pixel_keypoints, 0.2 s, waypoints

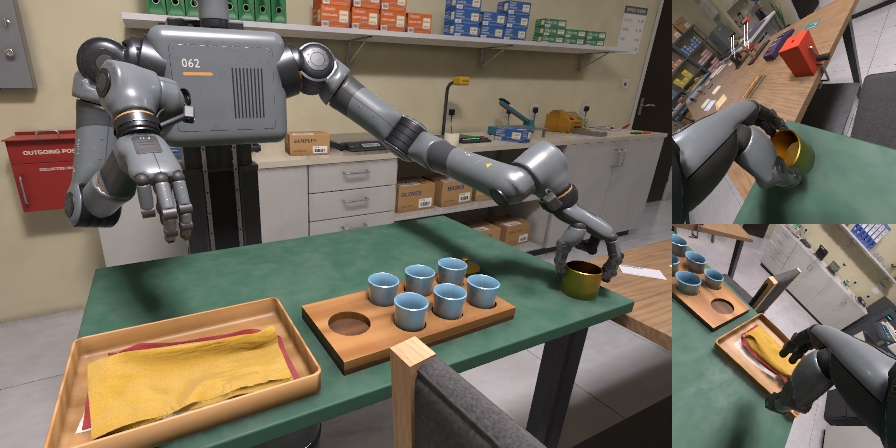R -251 -1 600, -1 94 34, 56 28 -78, 61, tips 17 8 124, 27 85 125, 6 86 125, -13 40 67. L 471 89 752, 0 94 34, -98 -6 18, 58, tips 17 -10 124, 27 -85 125, 6 -85 125, -13 -41 60. Base. Camera 381, 1 -94 -34

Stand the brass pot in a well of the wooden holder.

R324379500330486503342510497t500500500i500500500m500500500r500500500 L758479500726565498761569502t500490499i500503500m500507499r500499498
